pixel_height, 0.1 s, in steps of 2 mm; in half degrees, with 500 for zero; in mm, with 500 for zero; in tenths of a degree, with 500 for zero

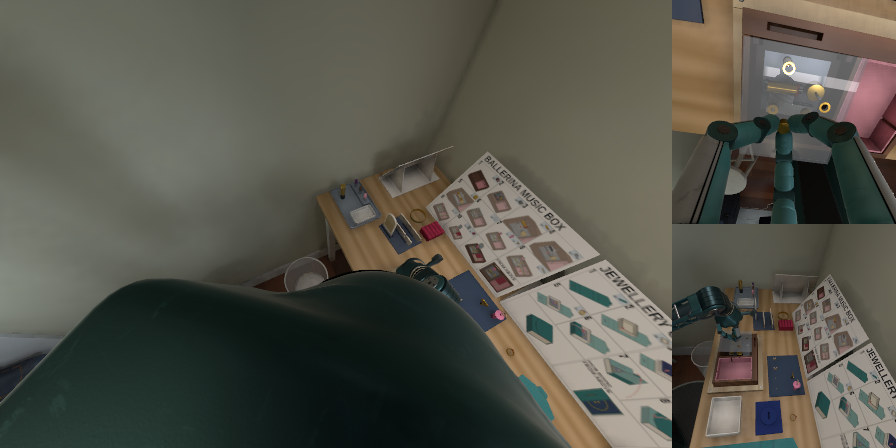R 218 733 171, 0 100 0, 8 0 -100, 7, tips 0 -14 152, 11 6 151, -7 4 151. Base. Camera 1607, 0 88 48, 100 0 0

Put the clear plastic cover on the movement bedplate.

R402286435503500495501t500520488i475486482m521488484 B500500500
